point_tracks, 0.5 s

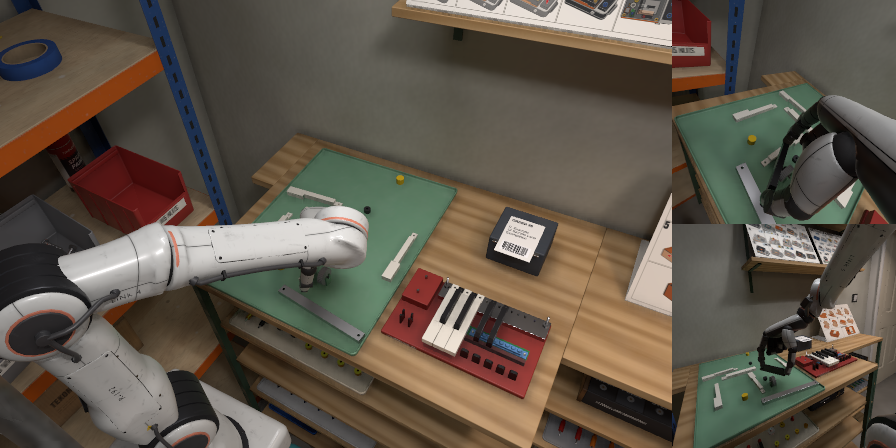R -62 82 1059, -18 64 75, 0 -76 65, 55, tips 22 15 176, 21 117 178, 9 64 89, -14 60 80, -31 59 73. Base. Camera 1801, -9 -69 -71
0: (313.8, 225.8, 0.969)
1: (304.3, 277.2, 1.035)
2: (305.7, 248.2, 1.083)
3: (0.022, 0.015, 0.176)
4: (0.021, 0.117, 0.178)
5: (0.009, 0.064, 0.089)
6: (-0.014, 0.060, 0.080)
7: (-0.031, 0.059, 0.073)
base: (0.000, 0.000, 0.000)

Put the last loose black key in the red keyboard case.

0: (376.5, 240.9, 0.930)
1: (360.8, 288.2, 1.003)
2: (364.9, 264.1, 1.041)
3: (0.022, 0.024, 0.176)
4: (0.022, 0.108, 0.177)
6: (-0.015, 0.060, 0.079)
7: (-0.030, 0.059, 0.073)
